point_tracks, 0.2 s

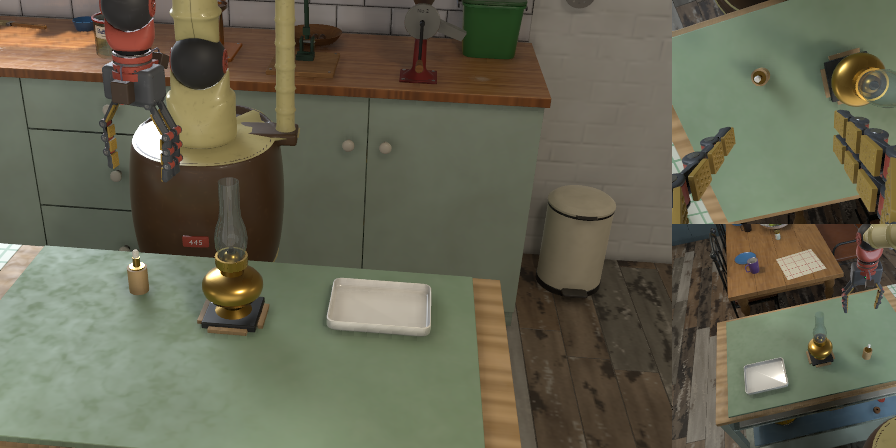R -337 -102 1451, -3 88 48, 95 18 -27, 99. Camera 914, 2 -88 -48
0: (134.9, 98.3, 1.393)
1: (110.5, 158.5, 1.467)
2: (171.3, 169.8, 1.434)

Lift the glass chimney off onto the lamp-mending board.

0: (162.5, 96.7, 1.382)
1: (149.2, 158.2, 1.455)
2: (187.0, 168.0, 1.423)
